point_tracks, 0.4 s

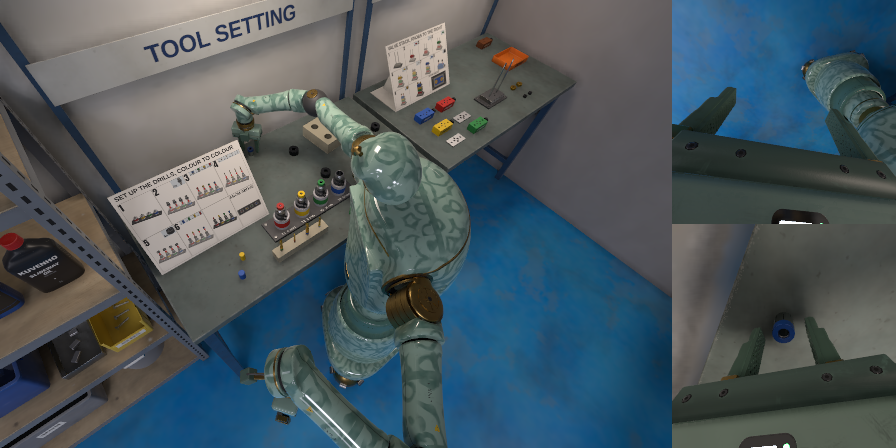R -365 -322 1431, -8 55 83, 99 14 0, 50. L -90 366 745, -6 56 83, 27 -79 55, 110. Base. Camera 1069, 7 -55 -83
0: (245.2, 124.8, 1.332)
1: (241.1, 146.2, 1.431)
2: (257.5, 148.5, 1.431)
10: (291.9, 378.8, 0.645)
11: (303.6, 358.4, 0.781)
12: (283.9, 420.8, 0.709)
base: (0.000, 0.000, 0.000)

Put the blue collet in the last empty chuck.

0: (245.1, 125.0, 1.332)
1: (245.1, 146.9, 1.432)
2: (253.3, 148.1, 1.431)
10: (292.1, 378.8, 0.645)
11: (303.7, 358.4, 0.781)
12: (284.0, 420.9, 0.709)
